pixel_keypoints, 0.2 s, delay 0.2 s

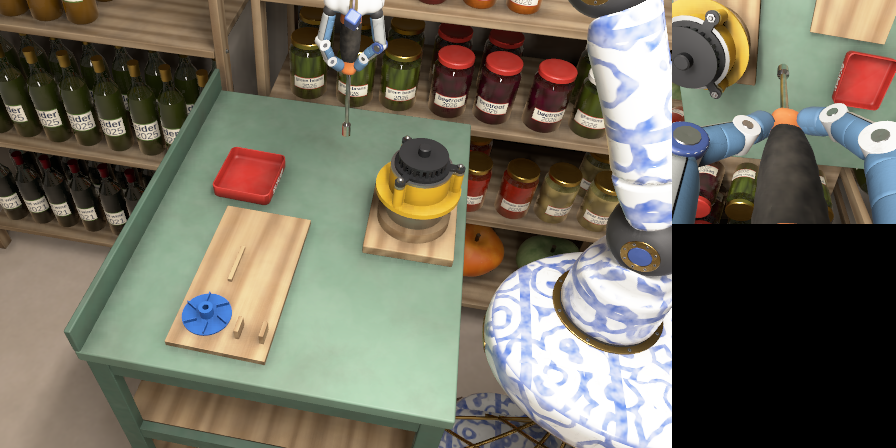R 22 -256 942, -4 67 74, -84 -42 34, 19, tips 0 -16 146, 17 9 146, -15 8 146. Base. Camera 879, 3 -68 -73

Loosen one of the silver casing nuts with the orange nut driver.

R549142525543253522540241524t500515492i476488486m524489486 B500500500
